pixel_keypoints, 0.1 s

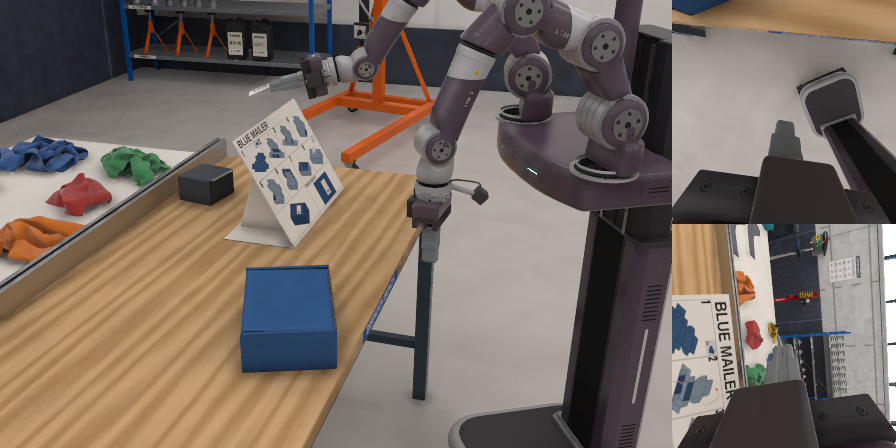R -149 -336 1834, -97 23 2, -22 -88 -42, 0. L 182 60 1462, 1 91 41, 40 -38 84, 0. Base. Camera 821, -1 -91 -41

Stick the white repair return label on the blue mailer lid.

R486275500439298500437287500 L595458500595540502591548499 B539545489
